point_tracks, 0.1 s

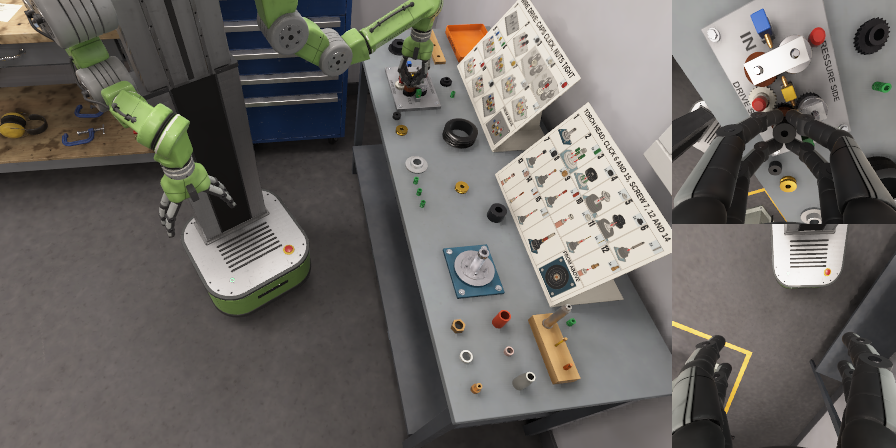R -312 -27 962, -3 55 84, 83 -45 32, 126, tips 18 -74 147, 18 74 147, -18 74 147, -18 -74 147. L 247 -476 1387, -3 55 83, 96 25 -14, 2, tips 19 9 147, 18 -9 147, -18 -8 147, -18 9 147. Base. Camera 1761, 2 -55 -83
0: (183.1, 177.4, 0.862)
1: (166.8, 225.6, 0.939)
2: (227.0, 197.1, 0.986)
3: (0.018, -0.074, 0.147)
4: (0.018, 0.074, 0.147)
5: (-0.018, 0.074, 0.147)
6: (-0.018, -0.074, 0.147)
10: (417.3, 44.6, 1.287)
11: (413.8, 78.3, 1.385)
12: (407.2, 77.0, 1.388)
13: (0.019, 0.009, 0.147)
14: (0.018, -0.009, 0.147)
15: (-0.018, -0.008, 0.147)
16: (-0.018, 0.009, 0.147)
base: (0.000, 0.000, 0.000)

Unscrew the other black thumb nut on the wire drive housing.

0: (183.0, 177.5, 0.862)
1: (166.7, 225.6, 0.939)
2: (226.9, 197.2, 0.986)
10: (417.2, 44.6, 1.287)
11: (413.4, 78.3, 1.385)
12: (407.4, 77.1, 1.388)
13: (0.019, 0.003, 0.145)
14: (0.018, -0.001, 0.144)
15: (-0.018, -0.002, 0.144)
16: (-0.018, 0.003, 0.144)
